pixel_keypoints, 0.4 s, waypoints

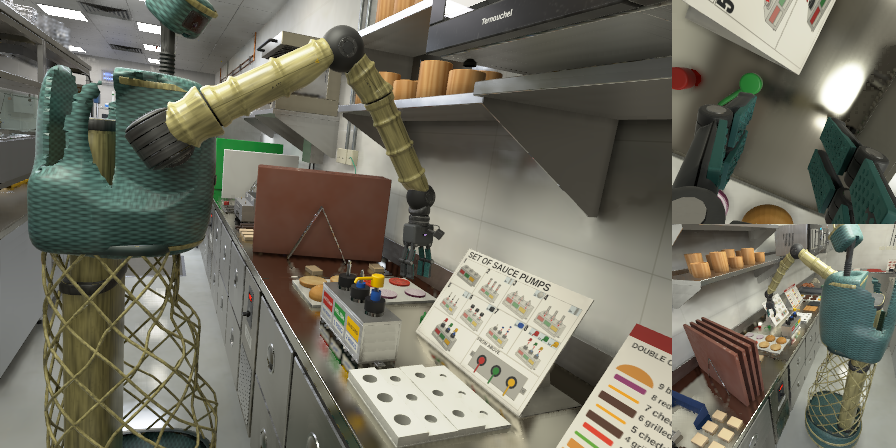R 245 147 1340, -5 99 9, -85 0 -52, 57. Base. Camera 544, 11 -98 -19

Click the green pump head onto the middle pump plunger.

R593561534600617519576614546 B500500500
